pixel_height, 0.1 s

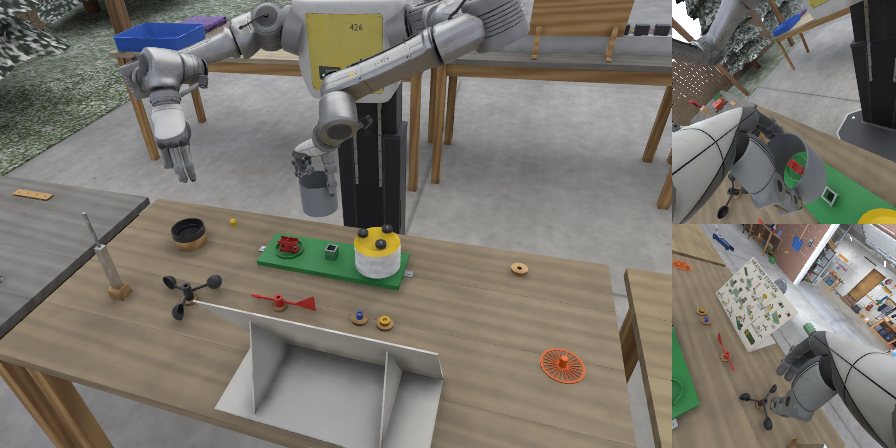R -372 525 953, 0 100 1, 19 0 -98, 33, tips 15 26 134, 25 75 135, 7 75 135, -11 44 71. L -85 608 1002, 1 100 0, 70 -1 -72, 83, tips 11 -2 133, 26 -101 136, 7 -102 135, -11 -47 60. Base. Camera 847, -4 59 81, 100 7 0

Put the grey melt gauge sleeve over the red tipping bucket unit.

R187169322500500500499t500500500i500500500r500500500 L297186223500500501485t499489501i500505500m500506500r500501500 B500500500
